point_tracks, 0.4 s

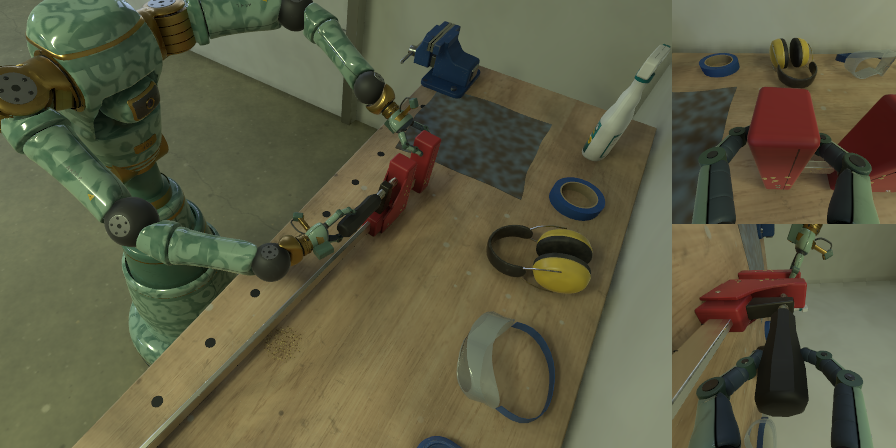R 29 -9 821, 81 -43 39, 2 -64 -77, 26, tips 0 -20 95, 0 17 96. L 189 -162 932, 68 73 -1, -64 59 -49, 31, tips 0 20 95, 0 -22 96. Camera 1614, 4 -63 -78
0: (295.9, 247.3, 0.775)
1: (349.9, 225.9, 0.839)
2: (351.1, 209.8, 0.803)
3: (0.000, -0.020, 0.095)
4: (0.000, 0.017, 0.096)
10: (385.5, 105.1, 0.934)
11: (417.4, 152.6, 0.920)
12: (430.5, 140.5, 0.945)
13: (0.000, 0.020, 0.095)
14: (0.000, -0.022, 0.096)

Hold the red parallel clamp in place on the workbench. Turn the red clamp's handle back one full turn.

0: (297.9, 253.7, 0.782)
1: (353.6, 225.4, 0.827)
2: (348.0, 211.4, 0.811)
3: (0.000, -0.011, 0.093)
4: (0.000, 0.003, 0.091)
10: (385.2, 104.9, 0.935)
11: (419.1, 150.6, 0.924)
12: (428.3, 142.0, 0.942)
13: (0.000, -0.011, 0.078)
14: (0.000, 0.021, 0.064)
